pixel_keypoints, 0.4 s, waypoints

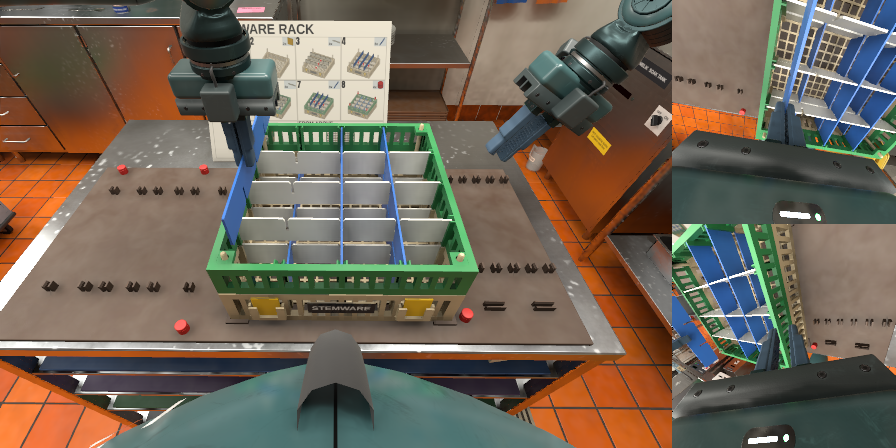R 245 -112 490, -50 57 65, 86 34 37, 15. L -125 -94 455, 0 67 74, 100 1 -1, 2. Base. Head 0 48. Camera 503, 0 -67 -74

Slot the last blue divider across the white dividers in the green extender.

R742283499655378499671393499 L434284519453409520441409520 B500500500 E500500
